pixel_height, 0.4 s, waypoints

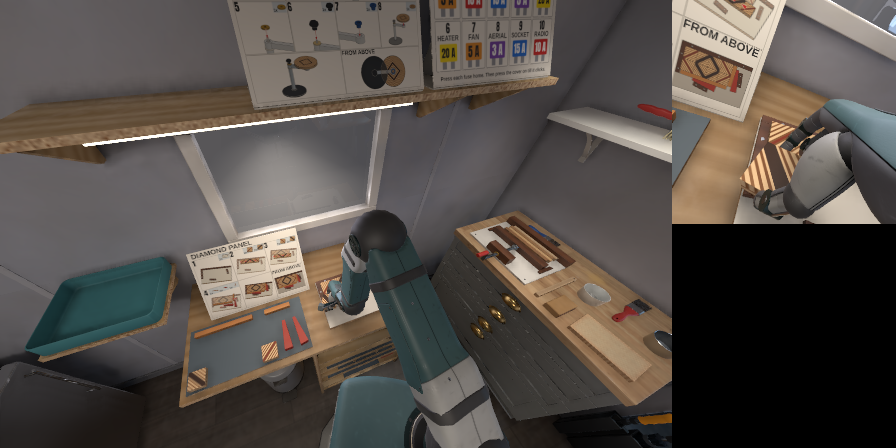R -28 844 421, -28 96 -3, -6 2 100, 33, tips 15 13 124, 15 79 125, 6 45 63. Base. Camera 942, 0 70 71, 100 0 0

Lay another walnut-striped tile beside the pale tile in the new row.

R347290088499511493485t500513498i501488498m500500500
